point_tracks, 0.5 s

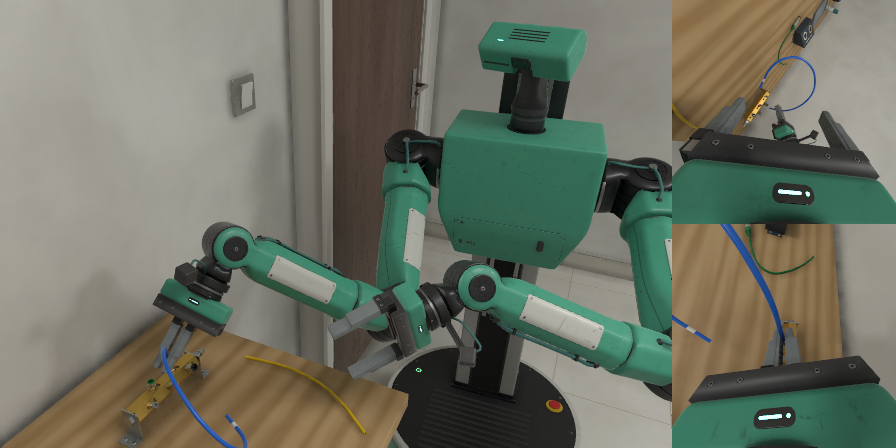R -269 217 852, -45 88 -14, -89 -45 4, 5. L 18 184 786, -89 45 -11, -25 -66 -71, 110. Camera 721, 0 -88 -47
0: (200.6, 292.8, 0.868)
1: (170.3, 365.2, 0.851)
2: (156.4, 357.8, 0.852)
10: (419.4, 311.5, 0.799)
11: (336.3, 326.5, 0.740)
12: (357.0, 370.9, 0.832)

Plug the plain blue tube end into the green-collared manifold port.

0: (190.1, 288.5, 0.883)
1: (154.6, 358.5, 0.853)
2: (145.4, 352.7, 0.860)
10: (419.2, 311.6, 0.799)
11: (336.0, 326.6, 0.740)
12: (356.8, 371.0, 0.832)
